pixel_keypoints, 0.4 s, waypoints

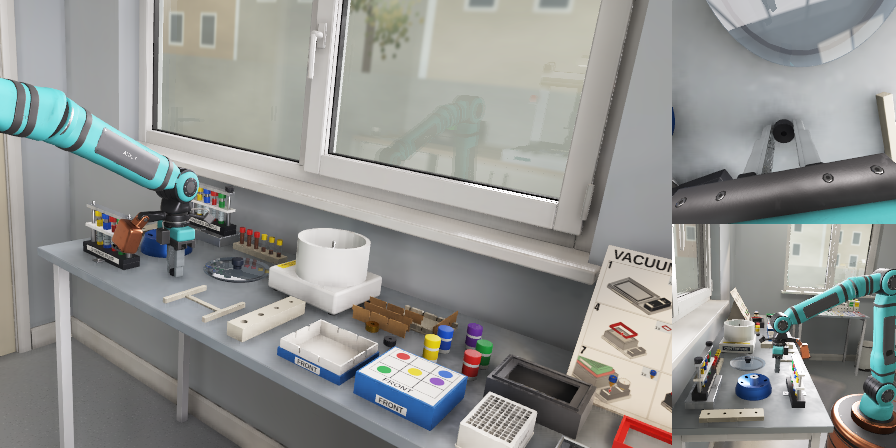R -410 117 1393, -10 96 26, 69 25 -68, 25. Camera 533, 10 -96 -26

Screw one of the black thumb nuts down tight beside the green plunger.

R340489497337555491342559503
